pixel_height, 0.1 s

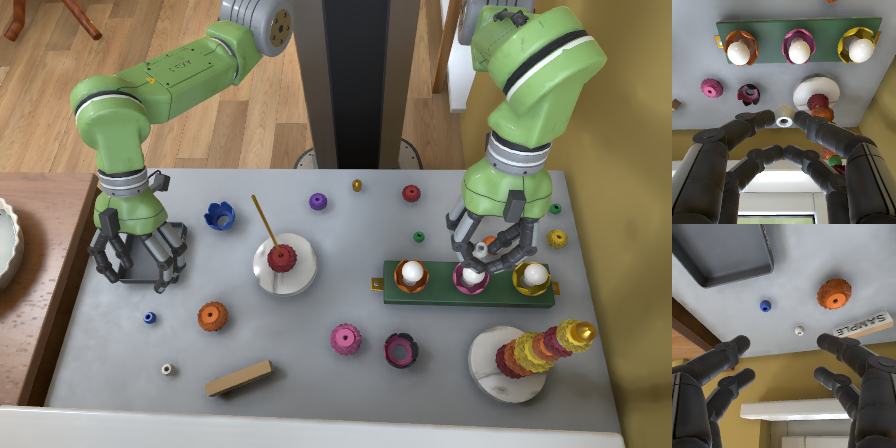R -335 612 212, -13 83 -55, 97 0 -22, 62, tips 18 -39 146, 18 39 146, -18 38 146, -18 -38 146. L 165 526 198, -3 93 -37, 100 -1 -9, 16, tips 18 16 146, 18 -16 147, -18 -7 143, -18 7 144. Base. Camera 753, -5 90 43, 100 5 0

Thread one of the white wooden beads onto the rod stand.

R142272140t500500500i500500500m500500500r500500500 L444237252507505500485t500492497i500511496m500502499r500498500 B500500500
